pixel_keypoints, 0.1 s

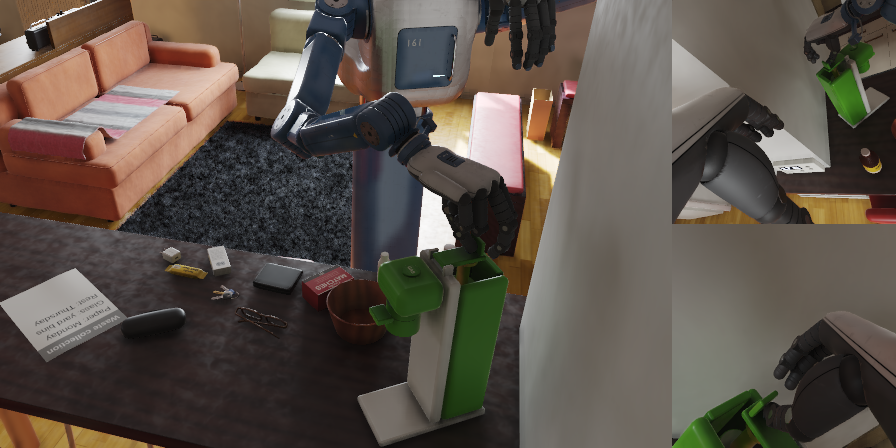R 261 34 1033, 29 91 29, 71 0 -70, 33, tips 23 38 176, 30 95 178, 6 90 178, -14 61 79, -31 59 72. L 373 -386 1300, 0 83 56, -19 -54 82, 136, tips 21 16 175, 30 -149 177, 6 -149 178, -18 -150 173, -40 -147 146. Camera 1033, 0 -83 -55

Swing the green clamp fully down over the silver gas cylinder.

R631439505630533509663534500t495486500m501500500r500500499l501500500 L675155500
